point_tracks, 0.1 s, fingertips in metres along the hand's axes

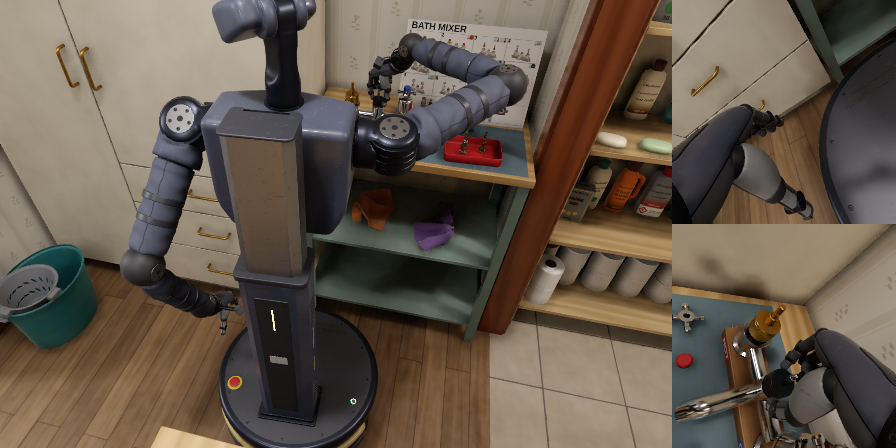R 133 -393 1452, -1 73 68, -59 -55 59, 26, tips 15 19 124, 15 75 126, 6 44 67, -10 41 59, -22 40 54. L -351 303 1519, -1 73 68, -16 67 -72, 96, tips 15 12 123, 21 -106 124, 4 -106 125, -13 -107 122, -28 -104 102. Base. Camera 1673, 1 -73 -68
0: (380.1, 60.8, 1.371)
1: (381.9, 100.9, 1.439)
2: (372.6, 95.1, 1.466)
3 thumb: (0.015, 0.019, 0.124)
4 index: (0.015, 0.075, 0.126)
5 middle: (0.006, 0.044, 0.067)
6 ring: (-0.010, 0.041, 0.059)
7 little: (-0.022, 0.040, 0.054)
10: (222.5, 292.5, 1.437)
11: (222.3, 330.3, 1.477)
12: (233.7, 301.4, 1.561)
13 thumb: (0.015, 0.012, 0.123)
14 index: (0.021, -0.106, 0.124)
15 middle: (0.004, -0.106, 0.125)
16 ring: (-0.013, -0.107, 0.122)
17 little: (-0.028, -0.104, 0.102)
base: (0.000, 0.000, 0.000)

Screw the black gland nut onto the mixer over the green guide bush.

0: (380.2, 61.0, 1.371)
1: (383.8, 100.0, 1.444)
2: (370.8, 96.0, 1.462)
3 thumb: (0.014, 0.019, 0.124)
7 little: (-0.021, 0.040, 0.053)
